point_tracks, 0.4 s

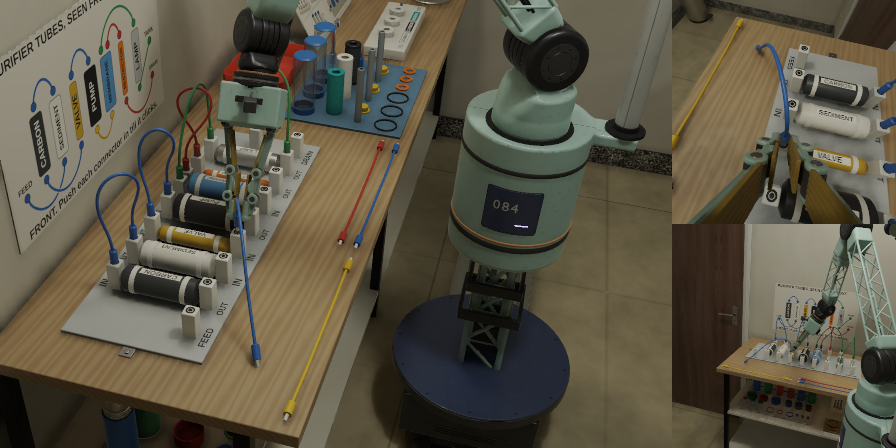R -187 -30 1657, -13 98 12, -98 -15 9, 13. Base. Camera 1075, 5 -81 -59
0: (246.5, 146.5, 1.643)
1: (247.4, 208.8, 1.655)
2: (230.8, 206.3, 1.658)
base: (0.000, 0.000, 0.000)

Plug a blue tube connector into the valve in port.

0: (246.7, 152.8, 1.653)
1: (244.1, 214.2, 1.665)
2: (234.1, 212.7, 1.667)
